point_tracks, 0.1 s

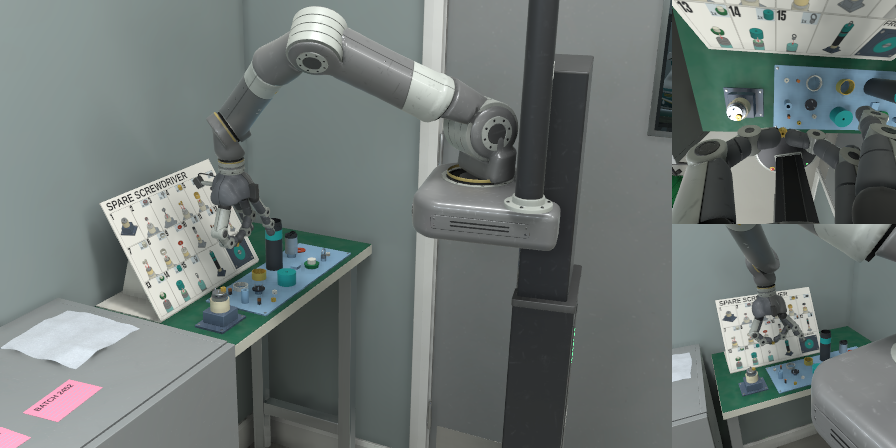R -230 43 2076, 2 92 38, 46 -35 82, 4, tips 0 -16 158, 30 101 174, 0 11 160, -30 101 173. Base. Camera 899, 0 -94 -34
0: (232.4, 193.0, 2.030)
1: (232.8, 243.4, 2.066)
2: (238.6, 239.6, 2.086)
3: (0.000, -0.016, 0.158)
4: (0.030, 0.101, 0.174)
5: (0.000, 0.011, 0.160)
6: (-0.030, 0.101, 0.173)
base: (0.000, 0.000, 0.000)

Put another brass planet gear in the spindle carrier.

0: (219.0, 202.8, 1.989)
1: (220.1, 253.9, 2.026)
2: (225.1, 250.7, 2.043)
3: (0.000, -0.013, 0.156)
5: (0.000, 0.007, 0.158)
6: (-0.030, 0.100, 0.174)
